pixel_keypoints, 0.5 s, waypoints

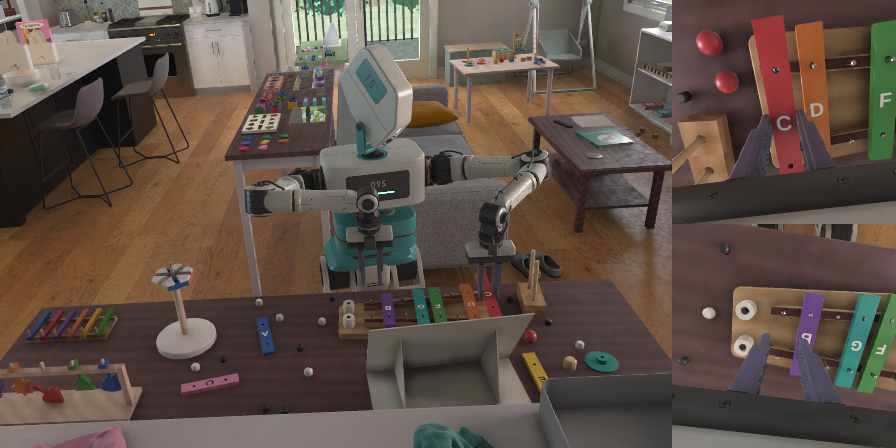R 105 163 1762, 7 89 45, 100 -5 -5, 36. L 449 205 1758, 7 89 44, -100 5 5, 32. Base. Camera 1830, -7 -89 -45

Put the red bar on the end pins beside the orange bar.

R533528500525581500544580500 L652561507646614507653613508
